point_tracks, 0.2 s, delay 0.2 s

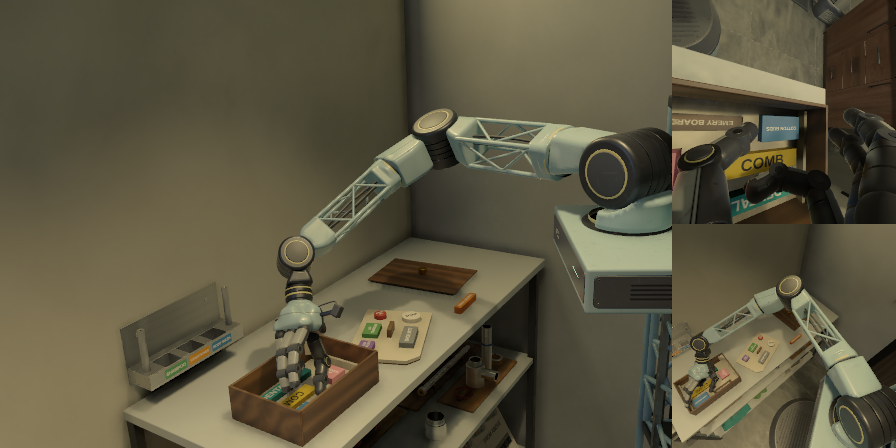R -60 332 1446, 11 92 -37, -54 -26 -80, 97, tips 0 -48 178, 30 86 176, 0 73 178, -30 -25 119. Camera 838, -6 -95 -31
0: (300.7, 326.5, 1.490)
1: (321.6, 385.2, 1.493)
2: (289.3, 381.0, 1.399)
3: (0.000, -0.048, 0.178)
4: (0.030, 0.086, 0.176)
5: (0.000, 0.073, 0.178)
6: (-0.030, -0.025, 0.119)

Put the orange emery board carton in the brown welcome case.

0: (300.8, 326.5, 1.490)
1: (323.4, 385.4, 1.499)
2: (287.3, 380.7, 1.393)
3: (0.000, -0.063, 0.177)
4: (0.030, 0.097, 0.172)
5: (0.000, 0.072, 0.178)
6: (-0.030, -0.025, 0.120)
